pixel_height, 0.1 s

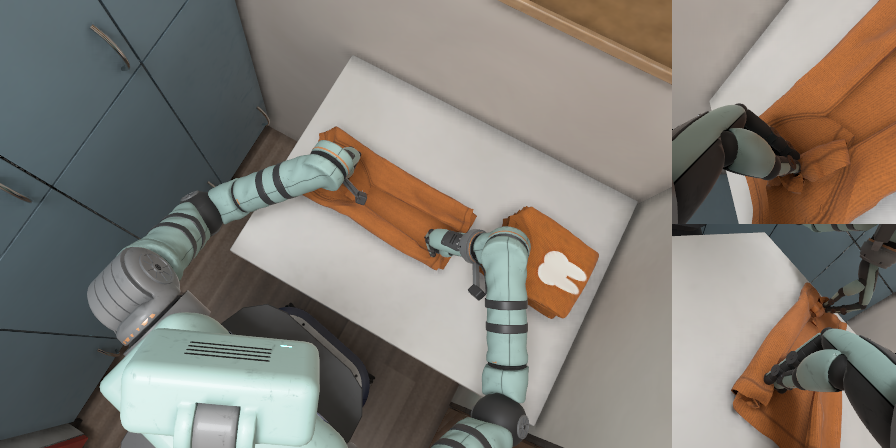R 207 1118 211, -2 100 -3, -84 0 55, 0, tips 11 42 104, 22 39 104, 3 43 106. L 19 1109 368, -12 97 -20, -44 -23 -87, 0, tips 11 -33 105, 16 -41 105, 3 -43 106. Base. Camera 1146, 0 97 23, 100 0 0

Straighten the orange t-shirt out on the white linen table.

R434250028t504516493i495491496m501493497 L343177037503500498500t503480492i500510495m501506497 B500500500
